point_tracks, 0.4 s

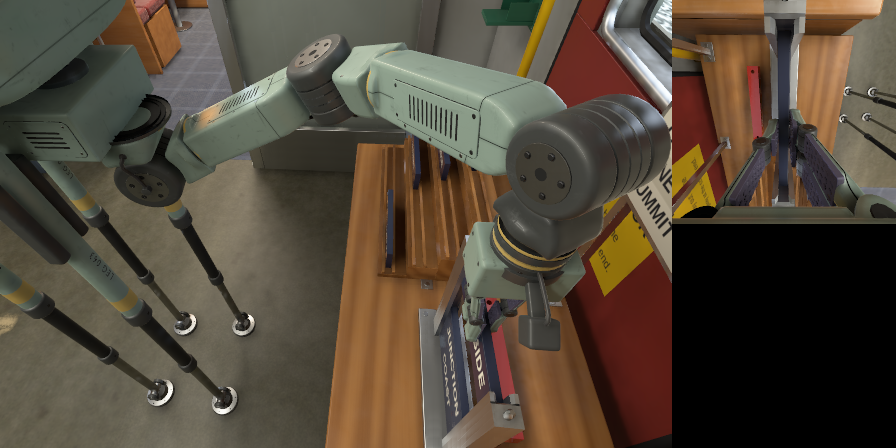R 174 112 432, 4 64 77, -99 -5 10, 11. Base. Camera 652, -4 -64 -77
0: (516.2, 261.3, 0.339)
1: (495.6, 318.7, 0.430)
2: (468.2, 316.7, 0.433)
base: (0.000, 0.000, 0.000)

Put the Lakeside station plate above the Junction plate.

0: (494.2, 297.8, 0.394)
1: (475.7, 341.7, 0.485)
2: (459.9, 340.5, 0.487)
